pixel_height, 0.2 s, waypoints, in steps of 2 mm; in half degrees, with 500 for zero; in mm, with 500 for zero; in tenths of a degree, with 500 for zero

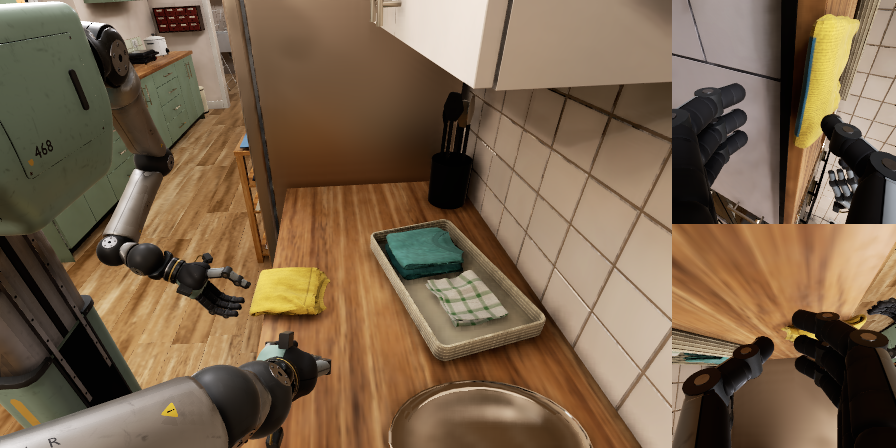R -83 532 388, 8 70 71, -99 0 11, 17, tips 0 -18 145, 23 16 147, 0 16 146, -23 16 147. L -264 617 638, 90 43 -11, 43 -90 -4, 64, tips 0 42 145, 23 -40 147, 0 -40 147, -23 -40 146. Base. Camera 1524, -2 55 84, 100 4 0

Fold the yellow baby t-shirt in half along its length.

R300359496500500500499t500500500i500500500m500499500r500500500 L243293455500499500501t500500500i500500500m500500500r500500500 B500500500
